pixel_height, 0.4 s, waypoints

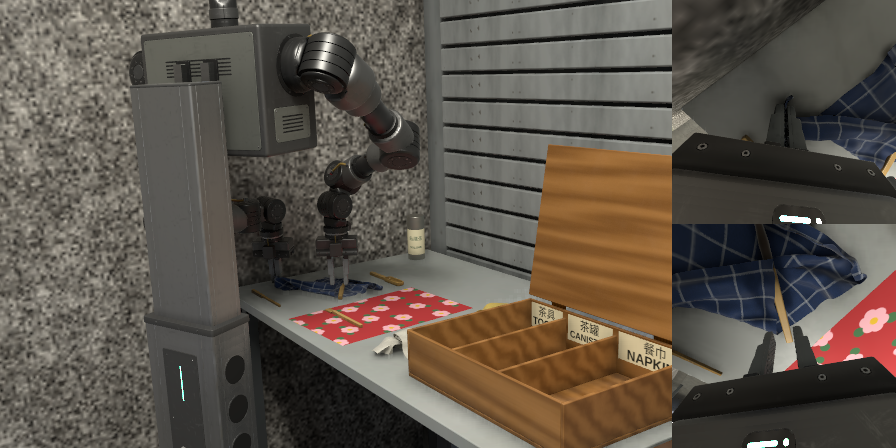R -24 591 2055, 0 100 0, 100 0 -9, 26. L -206 612 2178, 3 99 10, 96 0 -27, 3. Base. Camera 639, -1 21 98, 100 6 0

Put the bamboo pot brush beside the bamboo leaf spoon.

R339290021500501500500 L276277027500500500503 B500500500
